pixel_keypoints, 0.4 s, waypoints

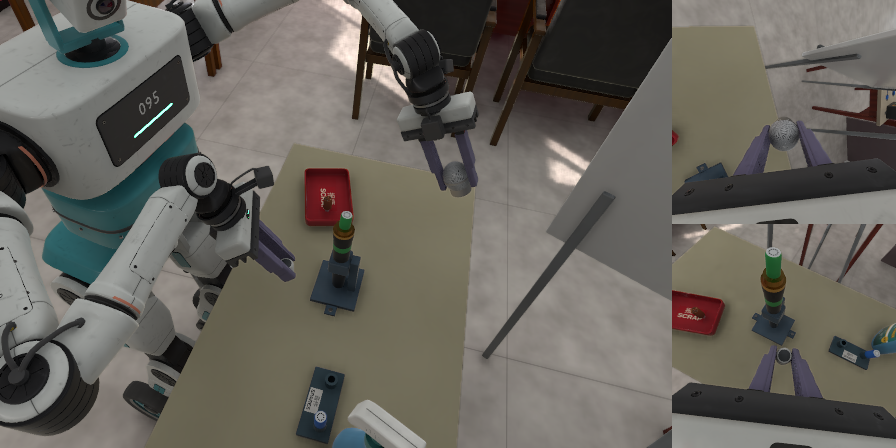R -89 76 810, 45 55 70, 9 76 -64, 27. L 235 -84 866, 41 73 55, 84 -7 -53, 47. Base. Camera 803, 5 -64 -76

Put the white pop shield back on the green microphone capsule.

R454390363491448380493475382 L603355500634430503605436497 B500500500
